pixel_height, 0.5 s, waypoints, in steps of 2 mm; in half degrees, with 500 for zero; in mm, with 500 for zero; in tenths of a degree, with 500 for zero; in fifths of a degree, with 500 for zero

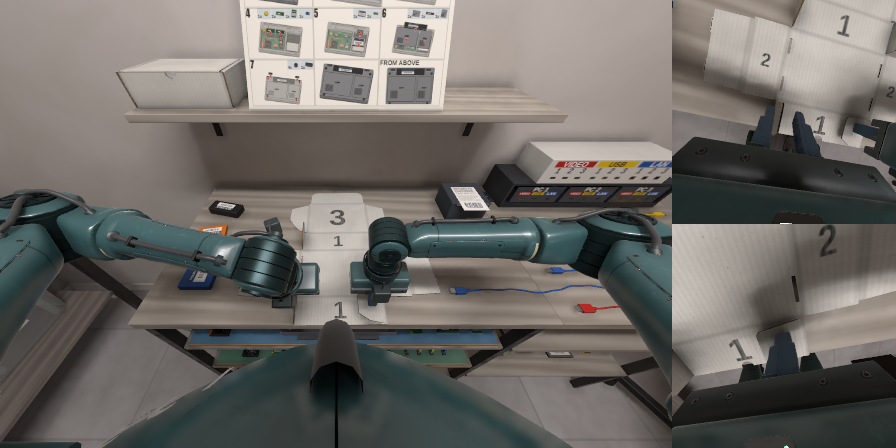R 84 486 240, 0 100 0, 100 0 1, 0. L -84 419 236, 0 92 39, 100 -1 2, 26. Base. Head 0 45. Camera 1314, 0 71 71, 100 0 0

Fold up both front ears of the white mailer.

R370275447500485499500 L289285448508500500512 B500500500 E500500
